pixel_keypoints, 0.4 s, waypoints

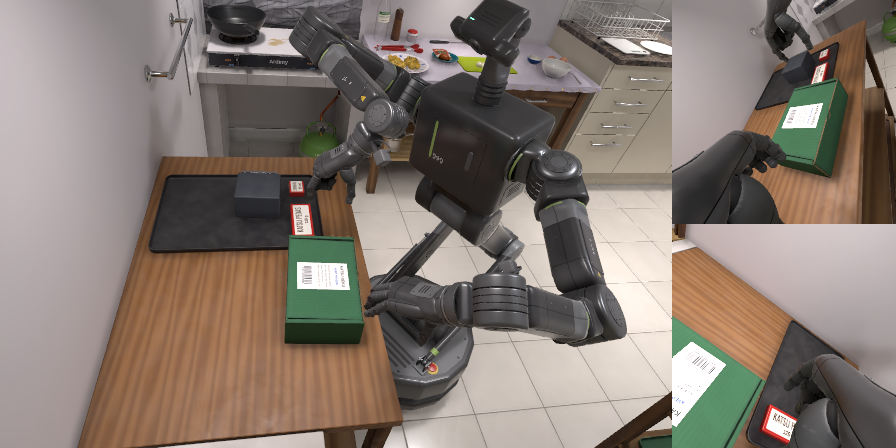R -13 -57 955, -5 74 67, -100 0 -8, 47, tips 15 5 125, 15 89 125, 6 43 75, -10 40 66, -21 39 60. L 114 172 745, -19 69 70, 72 58 -37, 80, tips 15 1 124, 21 -94 125, 4 -94 126, -12 -95 122, -27 -93 108. Base. Camera 801, 10 -73 -68

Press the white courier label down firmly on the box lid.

R496393501510460502478459501t500500500i501501500m500500500r500500501l500501499 L586583499585671501543617498t500500500i500500500m500500500r500500500l499498499 B500499500
